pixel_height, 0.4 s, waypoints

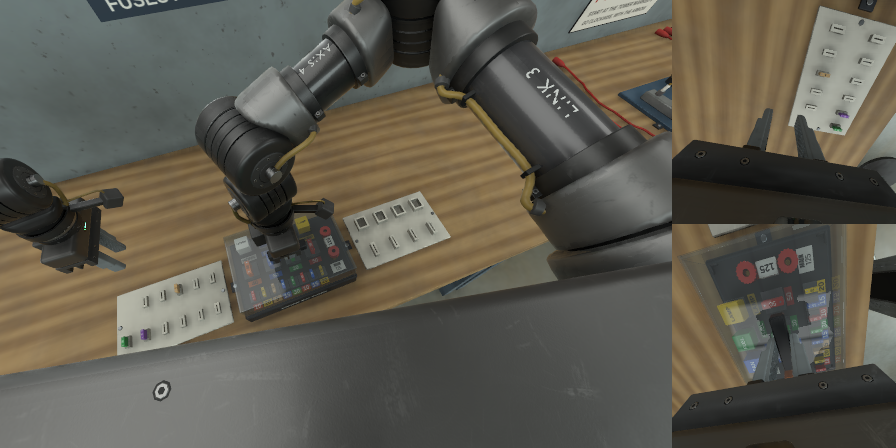R -100 500 217, 0 100 0, 37 0 -93, 17. L -426 485 194, 0 100 0, 34 0 -94, 32. Base. Camera 600, 0 88 48, 100 0 0

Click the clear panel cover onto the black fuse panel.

R286247102499499500523 L115255117 B500500500
